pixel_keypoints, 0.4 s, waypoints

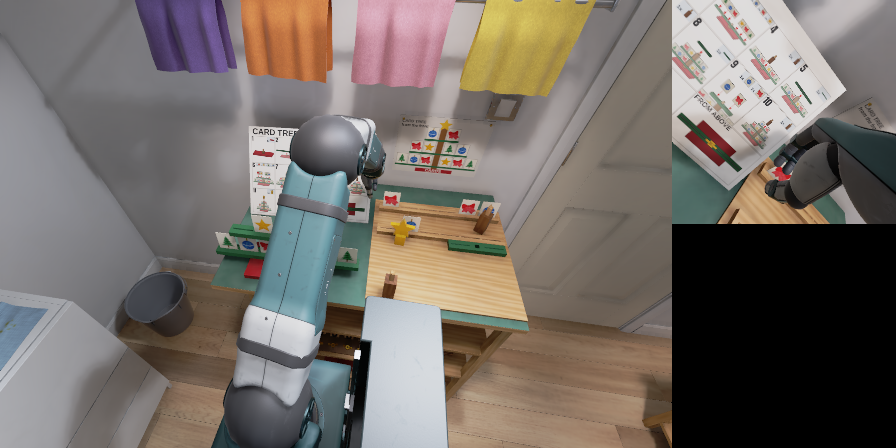R 109 -104 985, 13 68 72, 15 -73 66, 20, tips 16 29 124, 21 64 126, 4 64 125. Base. Head -80 47. Camera 1650, 0 -68 -73

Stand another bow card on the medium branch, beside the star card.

R554400595556450582556437586t500500500i500501500m500500500 B500500500
